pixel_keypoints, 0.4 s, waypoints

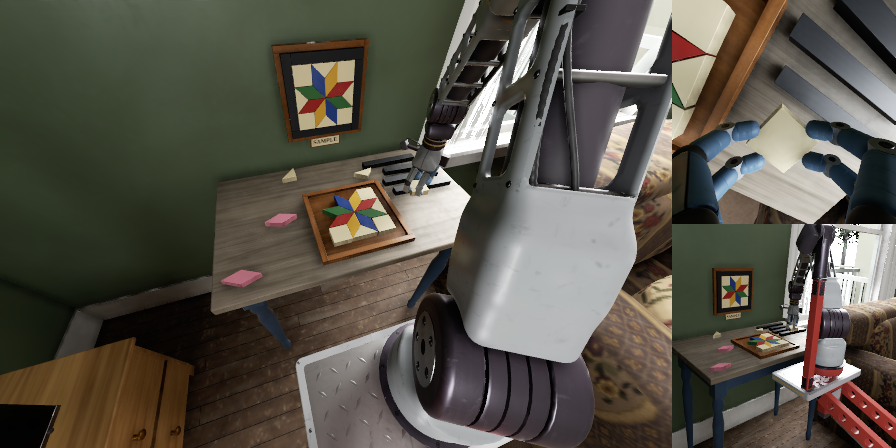R 265 -119 726, 0 64 77, 61 -61 51, 45, tips 19 -31 132, 18 29 130, -18 26 130, -18 -29 131. Camera 541, 0 -64 -76

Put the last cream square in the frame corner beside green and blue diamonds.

R543400484533456489540442482t500514494i500479491m500481490r500523489
